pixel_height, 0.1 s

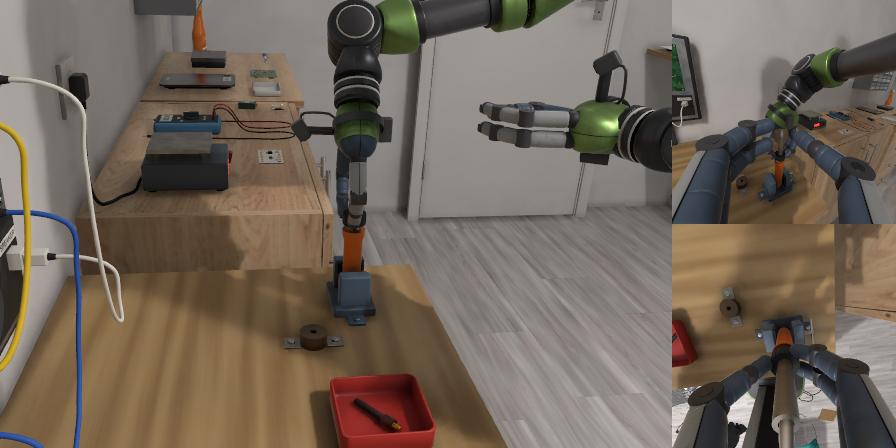R 35 348 840, 0 100 0, -8 0 100, 20, tips 0 -20 144, 12 15 145, -12 19 146. L 197 191 774, -93 2 38, 38 1 93, 22, tips 0 20 146, 12 -19 147, -12 -19 146. Camera 491, 1 40 92, 100 -4 0

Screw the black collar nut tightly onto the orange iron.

R354211144499513500484t500528486i500478490m500474489 L495115301500500500501t500500500i500500500m500500500
